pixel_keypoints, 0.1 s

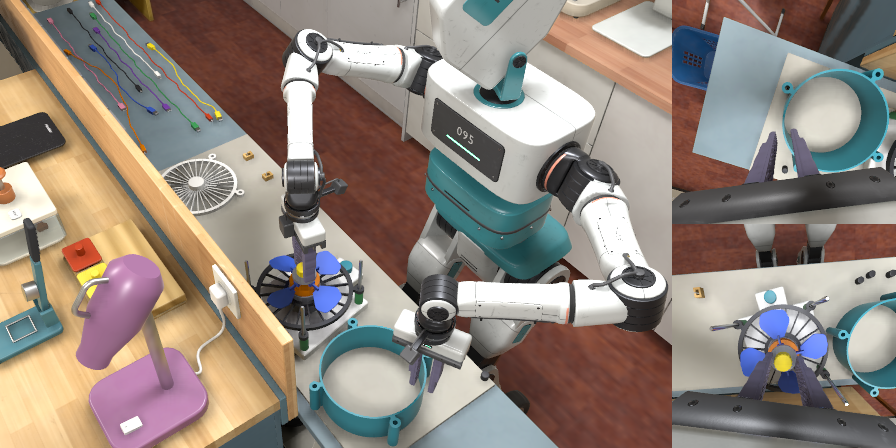R -66 92 1463, -1 69 72, 39 67 -64, 42. L 166 298 1311, -1 69 72, -89 -33 30, 26. Base. Camera 1272, 1 -69 -72

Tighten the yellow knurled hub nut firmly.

R466504501457552497478574504 L593679500 B500500500
